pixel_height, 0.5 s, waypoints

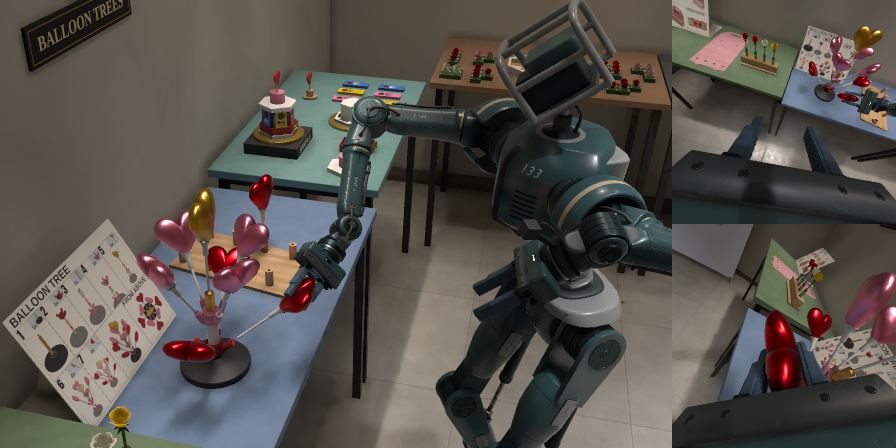R -78 1009 1387, -51 37 -77, -65 -75 7, 36. L 236 734 1009, -78 62 11, 14 0 99, 57. Base. Camera 1217, 0 51 86, 100 -1 0

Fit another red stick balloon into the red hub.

R295298206500500500498 L482299483 B500500500
